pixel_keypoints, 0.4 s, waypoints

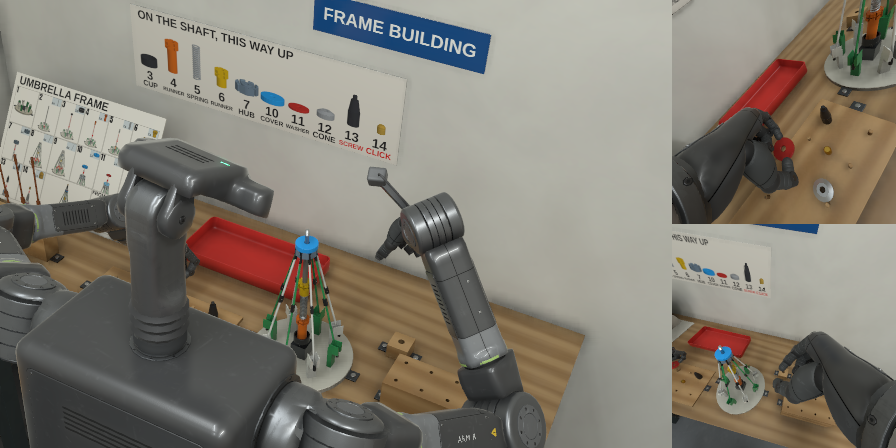R 82 40 1415, -48 52 70, 52 -48 71, 5, tips 15 32 124, 16 61 125, 6 43 74, -10 41 66, -22 40 59. L -332 123 1797, 3 87 49, -80 31 -51, 19, tips 17 -23 106, 17 -69 108, 6 -45 66, -10 -42 59, -21 -41 53. Base. Camera 1247, 6 -80 -59

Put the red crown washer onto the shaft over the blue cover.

R590476500546542499554529501t500500500i500500500m500500500r500500500l500500500 L359487462362569466371562463t499496499i501507498m500500498r499499498l500499499
